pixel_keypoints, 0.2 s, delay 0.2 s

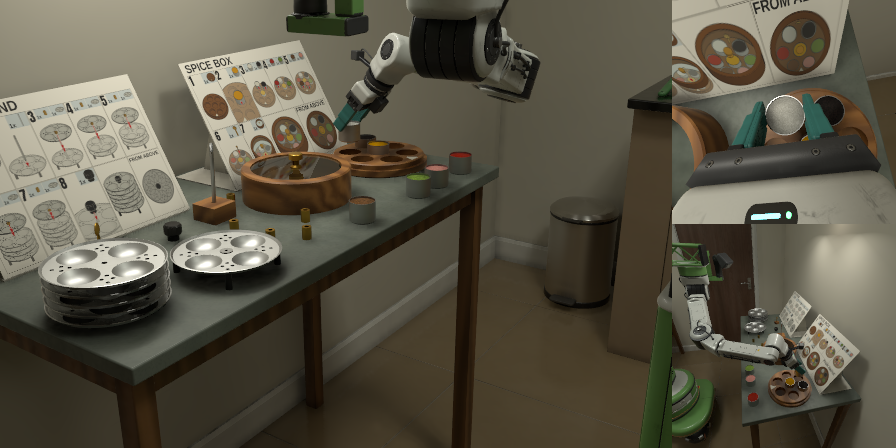R 28 -242 1896, -50 59 64, 60 -29 74, 50. Base. Camera 546, -2 -94 -35

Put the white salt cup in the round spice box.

R537310505503366507518358502
